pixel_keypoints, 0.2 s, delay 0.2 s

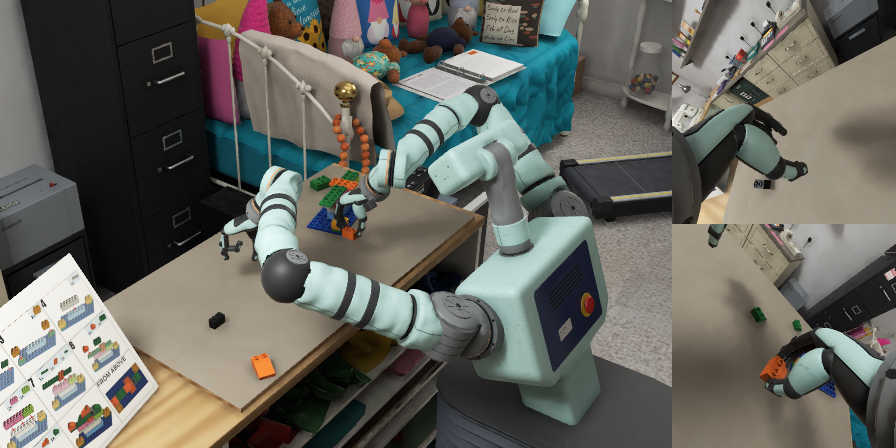R 34 11 1871, 1 85 52, -78 -32 54, 27, tips 13 20 104, 19 60 105, 5 59 105. L -203 68 1790, 1 85 53, 100 4 -7, 31, tips 13 -9 104, 13 -69 105, 5 -37 63. Base. Camera 1092, -1 -85 -53

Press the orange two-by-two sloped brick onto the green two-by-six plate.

R496390531503463534491458527t501513497i499493499m500494498 L400473500418547500391545500t500500500i500500500m500500500 B500500500
